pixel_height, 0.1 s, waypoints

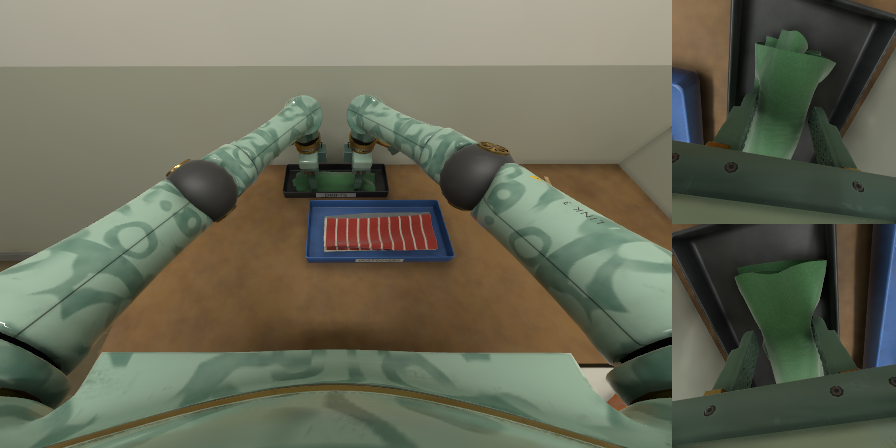R 63 506 486, -3 100 5, 2 5 -100, 54. L -67 507 486, 4 100 5, -1 -5 100, 53. Base. Head 0 58. Camera 545, 0 85 53, 100 0 0

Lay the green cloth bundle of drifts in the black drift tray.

R356174049500500500500 L313174048500501499500 B500500500 E500500
